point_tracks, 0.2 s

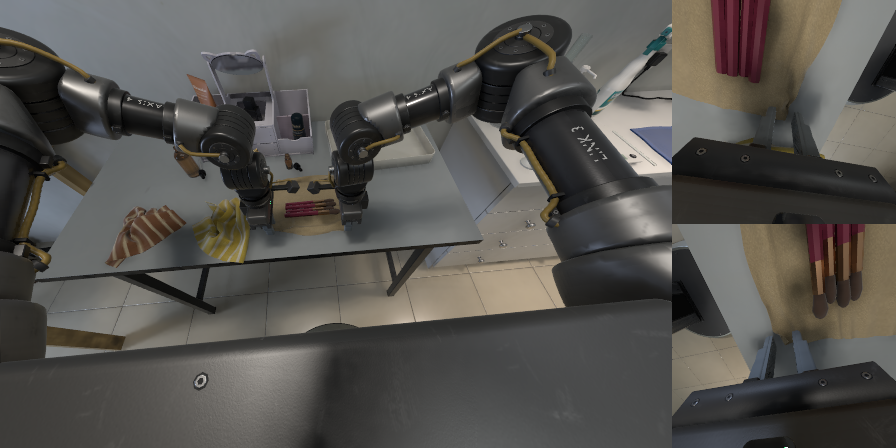R 32 -6 628, 0 53 85, -10 -84 53, 24. L -182 5 623, -1 53 85, 10 84 -53, 24. Base. Head -5 58. Camera 559, 0 -53 -85
0: (348.6, 193.5, 0.527)
1: (347.4, 227.7, 0.617)
2: (345.4, 214.5, 0.640)
10: (257.2, 197.8, 0.521)
11: (269.2, 231.7, 0.611)
12: (270.1, 218.4, 0.634)
base: (0.000, 0.000, 0.000)
head: (-0.089, 1.011)

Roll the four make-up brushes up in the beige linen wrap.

0: (348.4, 196.2, 0.535)
1: (347.2, 229.6, 0.625)
2: (345.3, 216.4, 0.648)
10: (258.3, 200.2, 0.529)
11: (270.0, 233.3, 0.619)
12: (270.8, 220.1, 0.642)
head: (-0.090, 1.010)
